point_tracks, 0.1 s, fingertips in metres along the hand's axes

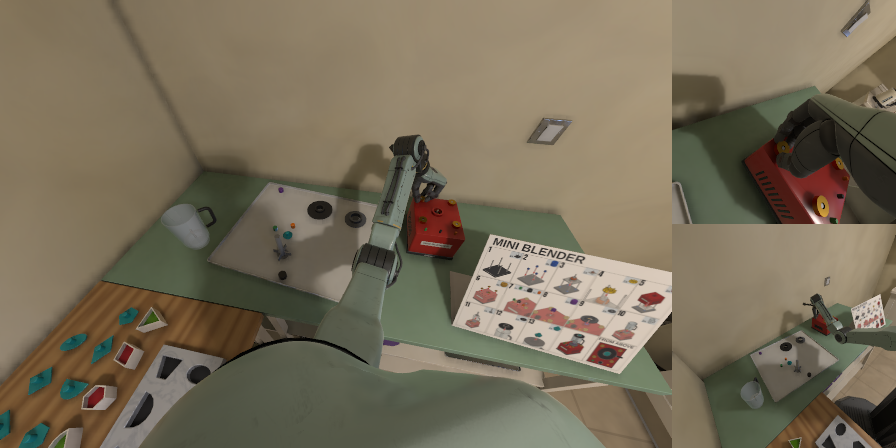R 317 -101 837, 0 65 76, 96 -21 18, 13, tips 13 42 147, 32 72 149, 8 76 150, -14 52 67. Base. Head -29 49. Camera 713, 0 -65 -76
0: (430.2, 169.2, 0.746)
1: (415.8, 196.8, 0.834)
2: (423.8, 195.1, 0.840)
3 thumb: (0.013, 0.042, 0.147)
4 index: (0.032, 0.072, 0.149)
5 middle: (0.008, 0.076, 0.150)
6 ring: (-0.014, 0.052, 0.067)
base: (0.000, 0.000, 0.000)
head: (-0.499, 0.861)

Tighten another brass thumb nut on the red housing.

0: (430.5, 169.3, 0.744)
1: (417.5, 196.5, 0.834)
2: (422.5, 195.7, 0.837)
3 thumb: (0.028, 0.072, 0.134)
4 index: (0.029, 0.061, 0.145)
5 middle: (0.007, 0.055, 0.140)
